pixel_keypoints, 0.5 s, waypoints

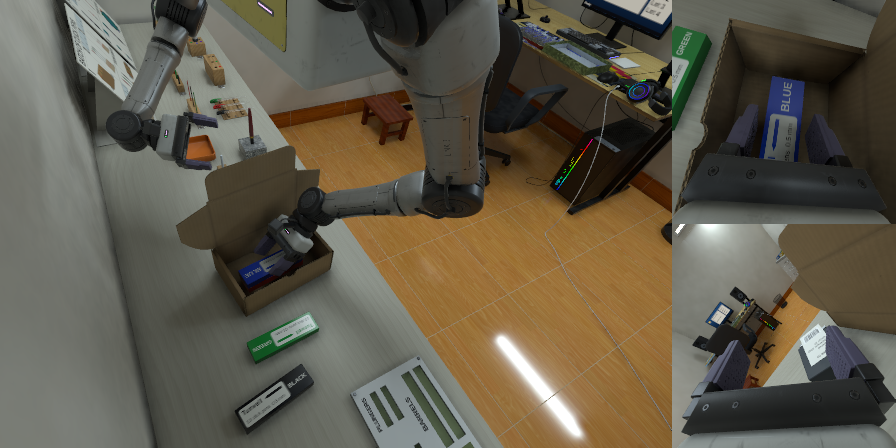R -296 -186 849, 98 12 17, -10 99 -14, 94. L -158 86 865, -68 72 13, -60 -65 48, 60. Base. Camera 1539, 12 -66 -75

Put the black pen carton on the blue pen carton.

R318367500 L472494418427533421447574413 B500500500
